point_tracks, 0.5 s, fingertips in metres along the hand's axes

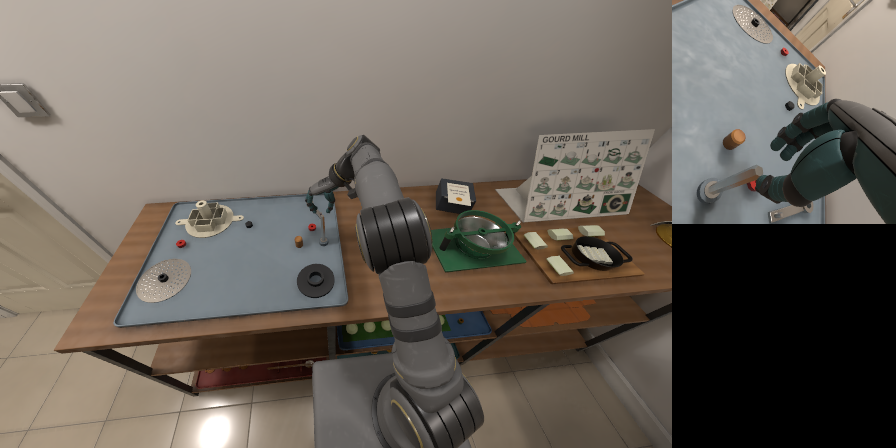R -43 -43 723, 0 68 73, -99 -11 11, 26, tips 13 20 104, 20 58 105, 5 58 105. Base. Head -6 47. Camera 660, 0 -68 -73
0: (318.4, 174.4, 0.636)
1: (328.1, 209.1, 0.721)
2: (312.7, 207.4, 0.726)
3 thumb: (0.013, 0.020, 0.104)
4 index: (0.020, 0.058, 0.105)
5 middle: (0.005, 0.058, 0.105)
base: (0.000, 0.000, 0.000)
head: (-0.101, 0.820)

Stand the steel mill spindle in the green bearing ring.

0: (319.4, 183.4, 0.656)
1: (328.3, 216.0, 0.742)
2: (314.2, 214.5, 0.746)
3 thumb: (0.013, 0.022, 0.104)
4 index: (0.020, 0.055, 0.105)
5 middle: (0.005, 0.056, 0.105)
head: (-0.103, 0.820)
